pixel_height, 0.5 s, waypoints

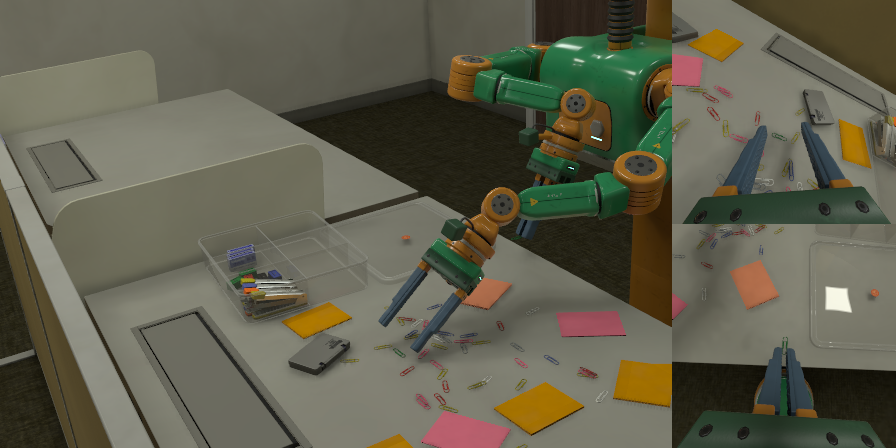R 268 620 1320, -43 88 -19, -42 0 91, 6. L 34 631 1043, -69 63 -36, -68 -40 61, 50. Camera 668, -4 40 92, 100 10 0

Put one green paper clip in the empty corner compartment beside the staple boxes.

R423205088494503511499 L401329038
